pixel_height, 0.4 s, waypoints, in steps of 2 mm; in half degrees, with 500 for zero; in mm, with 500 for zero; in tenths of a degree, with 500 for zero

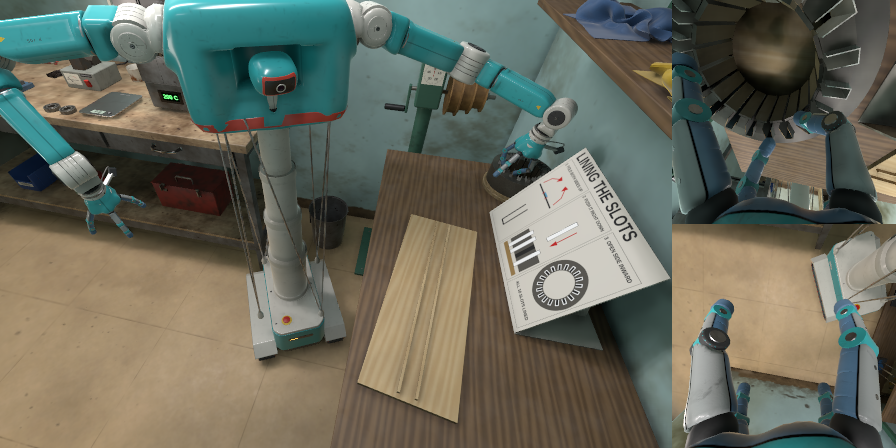R -619 688 692, -5 97 24, 66 21 -72, 126, tips 0 -73 123, 72 0 123, 0 72 123, -72 0 123. L 587 606 882, -17 97 19, 59 26 -77, 33, tips 0 23 123, 96 0 108, 0 -23 123, -96 0 108. Base. Camera 1605, 2 71 71, 100 -3 0

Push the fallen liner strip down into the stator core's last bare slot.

R117216459500501501500t500500500i500500500m500500500r500500500 L512166500499500500501t500500500i500500500m500501500r501500500 B501500500
